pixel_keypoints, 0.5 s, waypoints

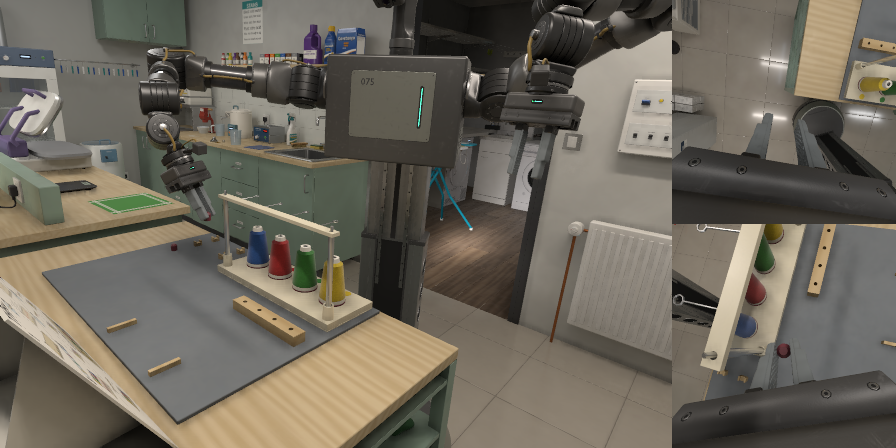R -306 -25 1003, 44 89 13, -30 27 -91, 17. L 316 -91 710, -20 97 16, -67 -25 70, 30. Base. Camera 476, 4 -95 -30

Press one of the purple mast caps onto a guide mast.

R350366504373436480366437498 L707309499673414499702421499 B500500500
